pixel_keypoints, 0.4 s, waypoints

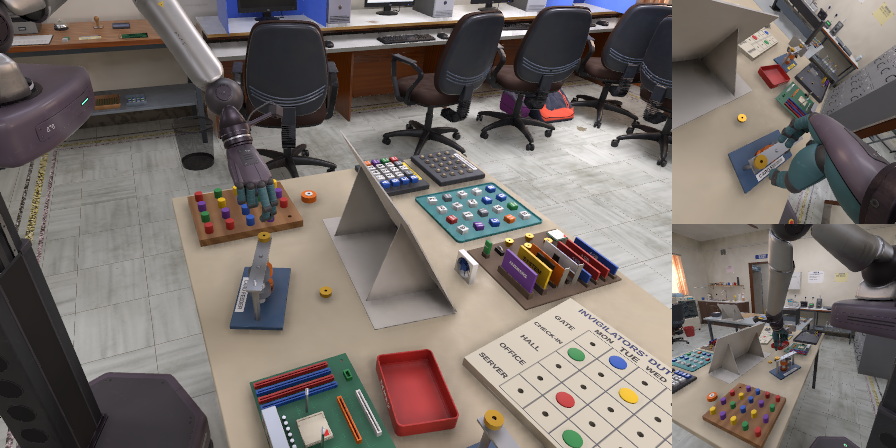R -159 -33 1004, -3 82 58, 53 50 -68, 42, tips 15 18 125, 23 75 125, 6 75 125, -10 40 66, -22 40 59. Camera 749, 4 -82 -57

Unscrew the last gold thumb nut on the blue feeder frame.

R422421523431484521420504521t500500500i501500500m500500500r500500500l500500500
